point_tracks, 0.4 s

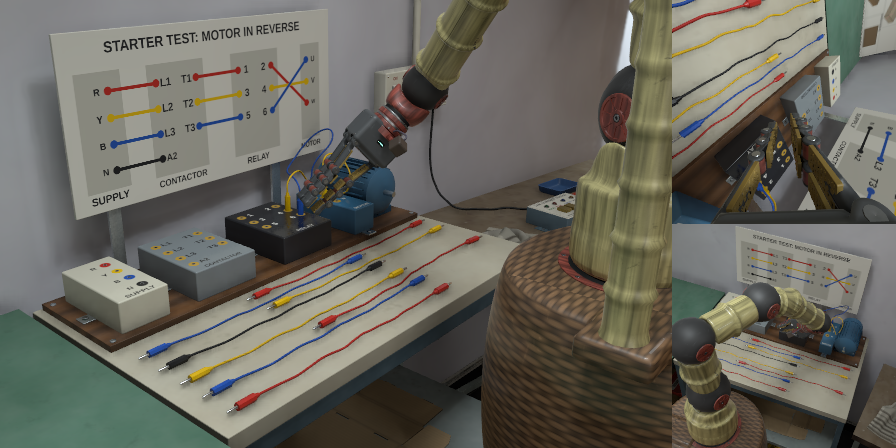R -36 -44 1297, -70 71 6, -62 -56 -55, 20. Base. Camera 561, -1 -93 -35
0: (361.8, 149.9, 1.290)
1: (321.7, 204.6, 1.308)
2: (307.5, 191.6, 1.286)
base: (0.000, 0.000, 0.000)

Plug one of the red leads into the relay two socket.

0: (330.5, 145.2, 1.265)
1: (303.8, 208.4, 1.288)
2: (295.4, 204.9, 1.250)
